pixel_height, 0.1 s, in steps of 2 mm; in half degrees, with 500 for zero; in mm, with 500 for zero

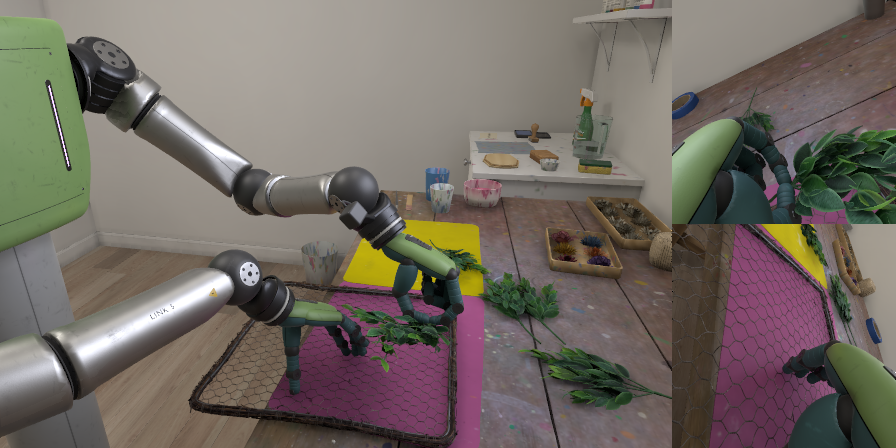R -30 474 584, 23 96 -18, 72 -5 70, 96, tips 15 -12 123, 21 101 126, 4 106 125, -13 107 122, -28 104 102. L 126 379 544, 4 96 -29, -97 10 21, 0, tips 19 -38 107, 20 -50 108, 7 -45 63, -10 -43 56, -22 -41 51. Camera 1293, -1 37 93, 100 2 0

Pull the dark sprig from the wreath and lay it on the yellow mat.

R322369405499500502490t502509503i502490502m500500500 L430307459497500500500t500494497i500507495m500500500r500500500l500500500
